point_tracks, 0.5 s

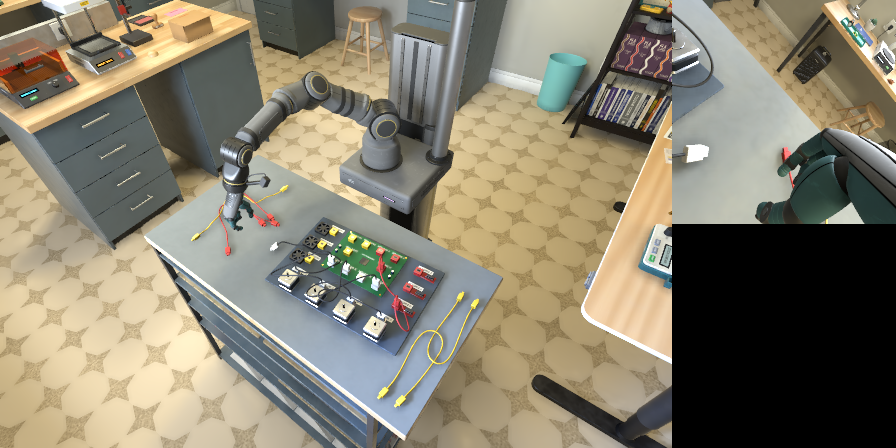R -255 -8 1137, 24 44 87, -60 77 -22, 20, tips 13 17 104, 13 62 105, 5 36 63. Base. Camera 1758, -5 -68 -73
0: (223.7, 199.5, 1.033)
1: (248.8, 214.9, 1.141)
2: (239.6, 225.7, 1.133)
3: (0.013, 0.017, 0.104)
4: (0.013, 0.062, 0.105)
5: (0.005, 0.036, 0.063)
base: (0.000, 0.000, 0.000)

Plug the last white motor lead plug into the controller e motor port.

0: (220.0, 192.0, 1.060)
1: (252.8, 215.8, 1.139)
2: (242.2, 225.3, 1.134)
5: (0.005, 0.037, 0.063)
